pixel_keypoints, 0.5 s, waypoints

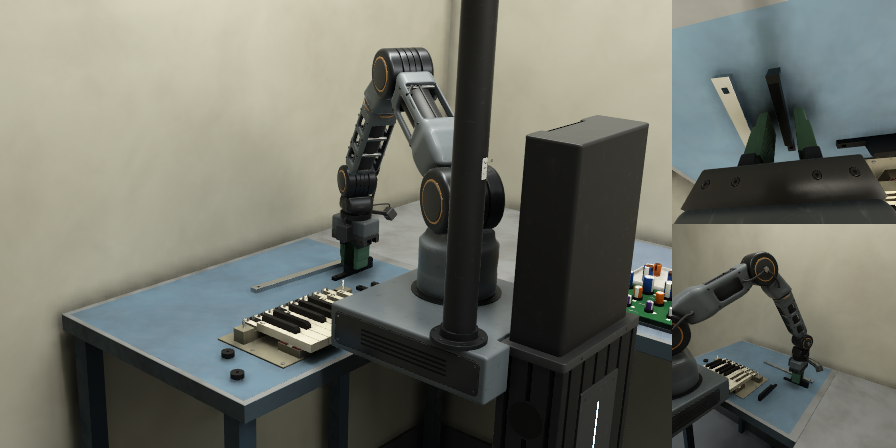R 41 82 2085, -2 95 31, 75 22 -63, 26. Base. Camera 735, 2 -95 -30

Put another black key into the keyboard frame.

R519477500514551496521555504
